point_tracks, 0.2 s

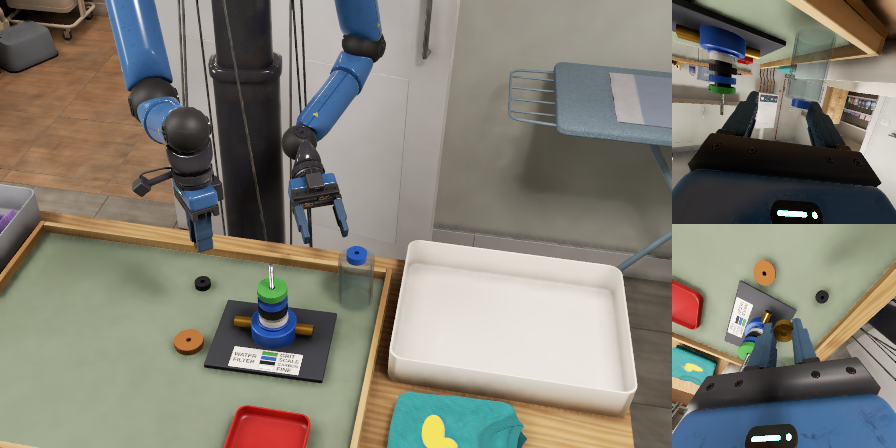R -243 27 1412, 1 81 59, -48 -51 71, 25. L -22 16 1555, 25 84 -48, 96 -17 22, 68. Base. Camera 1134, 1 -77 -64
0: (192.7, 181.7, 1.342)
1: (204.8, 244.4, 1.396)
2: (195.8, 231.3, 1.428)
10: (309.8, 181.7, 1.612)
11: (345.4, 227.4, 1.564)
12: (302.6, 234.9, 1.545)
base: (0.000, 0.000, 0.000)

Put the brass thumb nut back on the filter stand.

0: (212.8, 183.3, 1.321)
1: (223.8, 241.1, 1.389)
2: (215.0, 237.1, 1.398)
10: (315.0, 178.6, 1.606)
11: (356.5, 221.5, 1.565)
12: (315.5, 232.2, 1.539)
